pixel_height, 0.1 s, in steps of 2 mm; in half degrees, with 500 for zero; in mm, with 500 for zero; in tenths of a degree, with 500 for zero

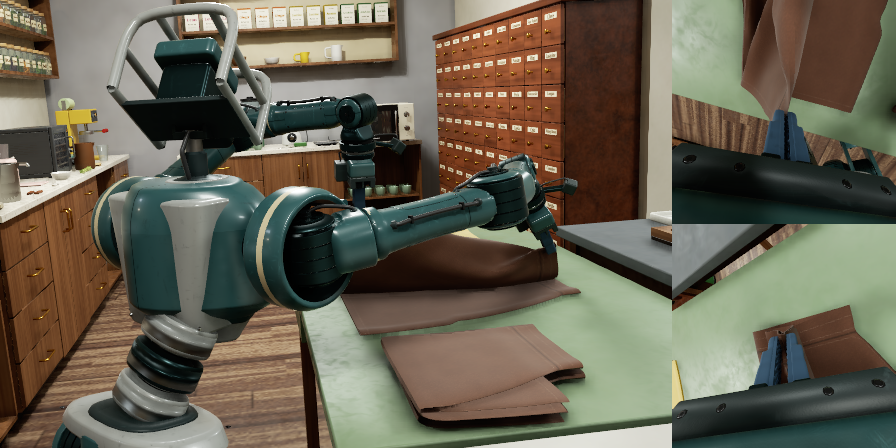R 432 346 1456, 41 82 39, 11 38 -92, 9. L 32 243 1365, -2 99 15, 12 15 -98, 3. Base. Camera 1238, -1 18 98, 100 6 0

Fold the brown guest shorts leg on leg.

R549248443502499503497 L361229486504500500502 B500500500
